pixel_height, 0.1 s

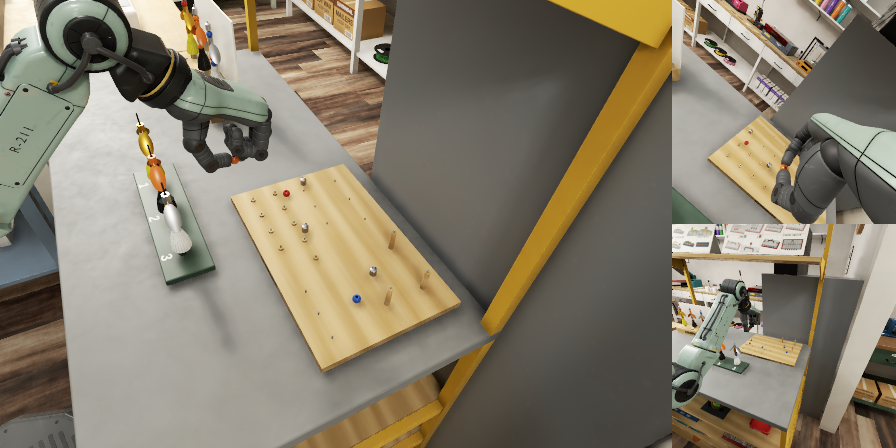R -122 383 485, 3 100 1, 83 -3 56, 0, tips 23 42 128, 25 68 130, 8 54 75, -13 52 68. Base. Camera 570, 4 72 70, 100 -6 0

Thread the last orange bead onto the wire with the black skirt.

R205151191499496501500t501505497i501494497m500500501r500500500 B500500500
